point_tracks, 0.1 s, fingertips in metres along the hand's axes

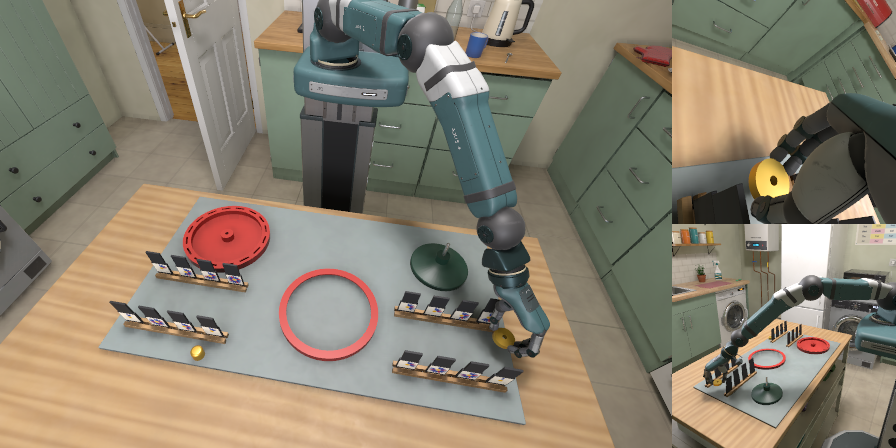R 339 223 650, -11 74 66, 56 60 -58, 33, tips 15 19 124, 22 67 125, 4 66 125. Base. Camera 1479, 5 -69 -72
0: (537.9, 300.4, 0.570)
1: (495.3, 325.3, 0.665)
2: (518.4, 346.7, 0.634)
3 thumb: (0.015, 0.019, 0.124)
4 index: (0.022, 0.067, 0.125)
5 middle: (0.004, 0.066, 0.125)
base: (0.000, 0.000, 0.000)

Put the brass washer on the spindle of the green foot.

0: (558.1, 288.8, 0.533)
1: (513.2, 319.8, 0.624)
2: (531.4, 335.7, 0.602)
3 thumb: (0.016, 0.030, 0.122)
4 index: (0.021, 0.060, 0.123)
5 middle: (0.004, 0.063, 0.124)
base: (0.000, 0.000, -0.001)
